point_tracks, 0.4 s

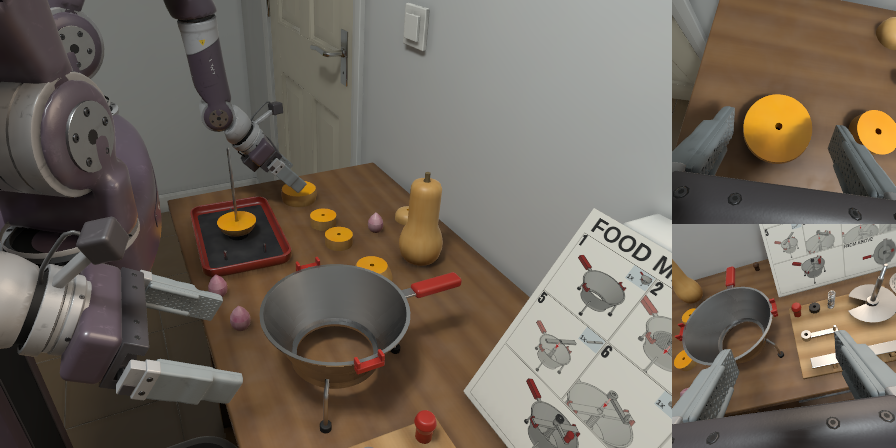R -113 110 470, 78 31 55, 34 53 -78, 94. L -100 -110 1147, 62 51 60, 36 49 -79, 92. Base. Camera 574, 0 -85 -52
0: (75.6, 315.2, 0.404)
1: (204.1, 301.7, 0.515)
2: (223.0, 390.2, 0.426)
10: (252.8, 142.1, 1.076)
11: (298.2, 185.0, 1.103)
12: (283.9, 164.3, 1.192)
base: (0.000, 0.000, 0.000)

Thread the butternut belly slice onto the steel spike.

0: (75.5, 315.3, 0.404)
1: (204.1, 301.8, 0.514)
2: (222.9, 390.3, 0.426)
10: (260.0, 154.0, 1.098)
11: (304.3, 195.8, 1.125)
12: (289.9, 174.7, 1.214)
